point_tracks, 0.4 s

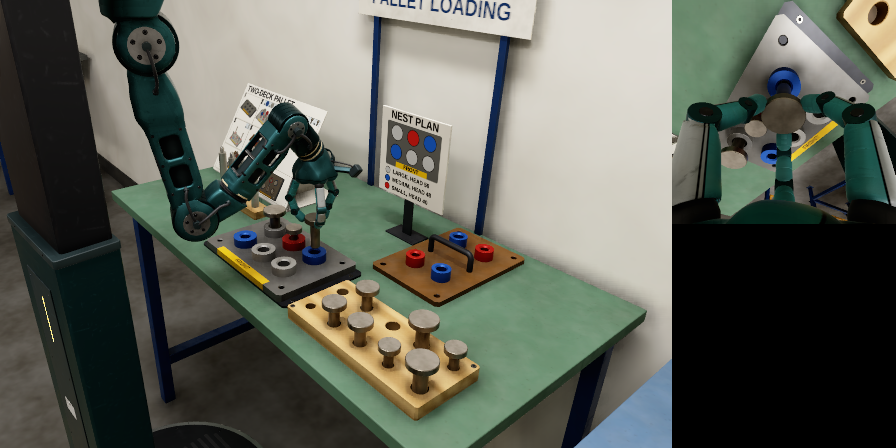R -47 -15 1288, -1 90 44, -69 31 -65, 41, tips 0 -29 152, 25 14 151, -25 14 152. Base. Camera 1511, 1 -90 -45
0: (313.6, 165.7, 1.234)
1: (323.6, 212.0, 1.307)
2: (304.0, 220.3, 1.268)
3: (0.000, -0.029, 0.152)
4: (0.025, 0.014, 0.151)
5: (-0.025, 0.014, 0.152)
base: (0.000, 0.000, 0.000)

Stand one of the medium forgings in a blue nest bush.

0: (312.7, 167.6, 1.236)
1: (320.4, 214.7, 1.304)
2: (305.5, 221.1, 1.274)
3: (0.000, -0.007, 0.142)
4: (-0.003, -0.001, 0.136)
5: (0.004, -0.002, 0.136)
